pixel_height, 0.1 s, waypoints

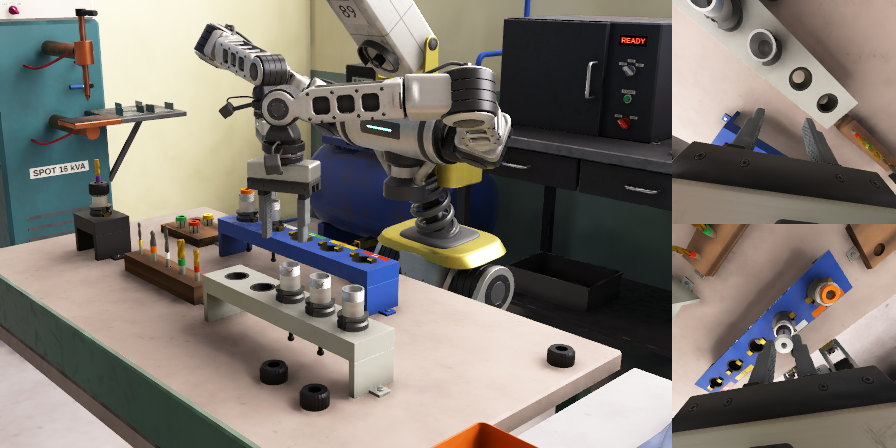R -128 368 1605, 0 100 0, -21 0 98, 24. L -84 393 1304, 0 100 0, -93 0 36, 53. Base. Camera 561, 0 28 96, 100 0 0

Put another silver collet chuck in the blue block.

R271175193500499501476 L288248165499467499500 B501500500
